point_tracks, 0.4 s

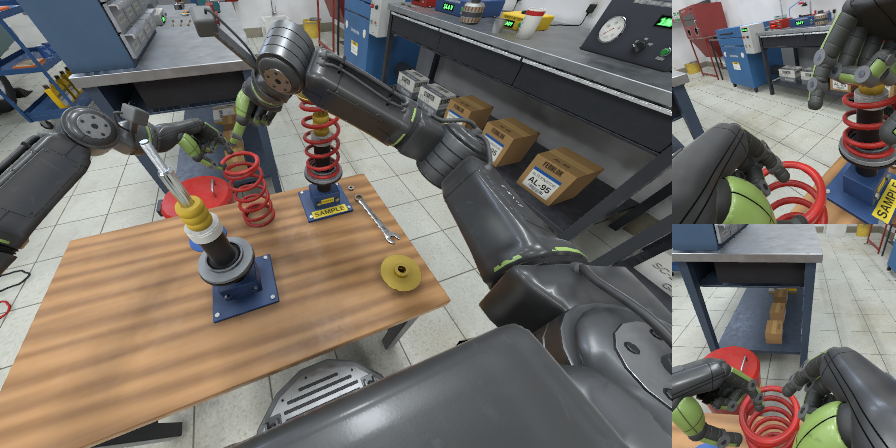R -206 -198 483, -59 56 57, -11 -77 63, 39, tips 15 10 124, 14 84 126, 6 44 74, -10 40 66, -21 39 60. L -269 -159 552, 54 44 72, -17 89 -41, 20, tips 15 -22 125, 15 -71 125, 6 -43 74, -10 -40 66, -21 -39 59. Base. Camera 1205, 0 -64 -77
0: (259.8, 75.5, 0.414)
1: (234.3, 136.2, 0.465)
2: (238.7, 122.0, 0.502)
3: (0.015, 0.010, 0.124)
4: (0.014, 0.084, 0.126)
5: (0.006, 0.044, 0.074)
6: (-0.010, 0.040, 0.066)
7: (-0.021, 0.039, 0.060)
10: (170.2, 118.3, 0.466)
11: (219.8, 163.2, 0.544)
12: (226.0, 150.2, 0.560)
13: (0.015, -0.022, 0.125)
14: (0.015, -0.071, 0.125)
15: (0.006, -0.043, 0.074)
16: (-0.010, -0.040, 0.066)
17: (-0.021, -0.039, 0.059)
base: (0.000, 0.000, 0.000)

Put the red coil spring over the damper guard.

0: (258.0, 87.5, 0.479)
1: (233.6, 134.6, 0.540)
2: (243.5, 122.6, 0.577)
7: (-0.021, 0.039, 0.059)
10: (170.2, 118.3, 0.466)
11: (219.6, 163.3, 0.544)
12: (226.0, 150.3, 0.561)
13: (0.015, -0.022, 0.124)
